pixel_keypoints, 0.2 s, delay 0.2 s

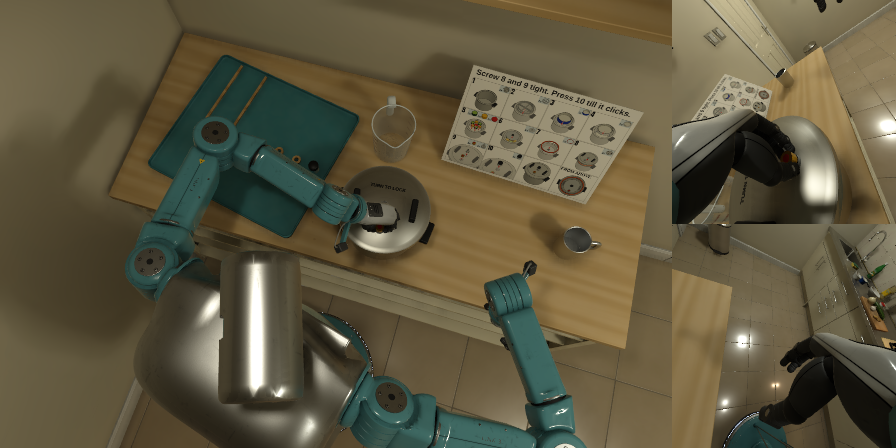R 359 217 1129, -11 5 99, 54 84 2, 66, tips 15 7 124, 21 88 125, 4 88 125. L 107 9 1262, 4 30 95, -98 20 -2, 14, tips 16 -33 124, 24 -61 125, 6 -62 125. Base. Camera 1395, -5 -30 -95

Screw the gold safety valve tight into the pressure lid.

R687658500651623500670668500t499499500i500500500m500500500 L543480501537501502546506499t501484494i498508497m500508497 B500500500
